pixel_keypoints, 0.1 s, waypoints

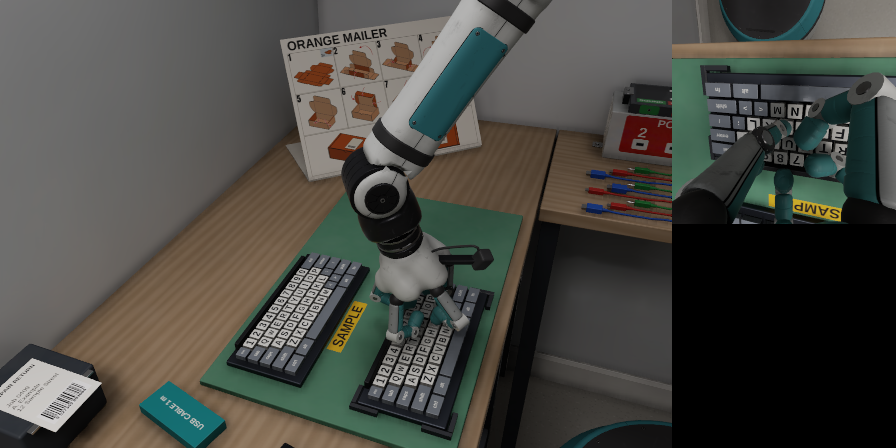R 140 132 844, 38 72 58, -90 44 4, 20, tips 0 -1 147, 26 -8 108, 16 22 108, -16 21 108, -26 -8 109. Camera 625, -4 -83 -55

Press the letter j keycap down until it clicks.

R567538504605615505578635505t500502500i499500501m500500500r500500500l500500501
